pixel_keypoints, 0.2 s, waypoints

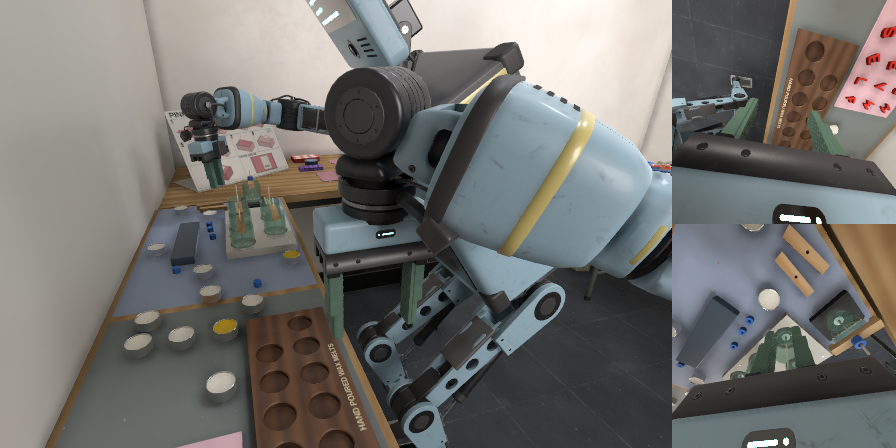R -336 -118 1050, 11 92 37, 30 -39 87, 22. L 39 97 391, 2 92 40, -96 12 -24, 70. Base. Camera 408, -2 -92 -40

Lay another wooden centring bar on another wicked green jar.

R370377518376443519382436519 B500500500
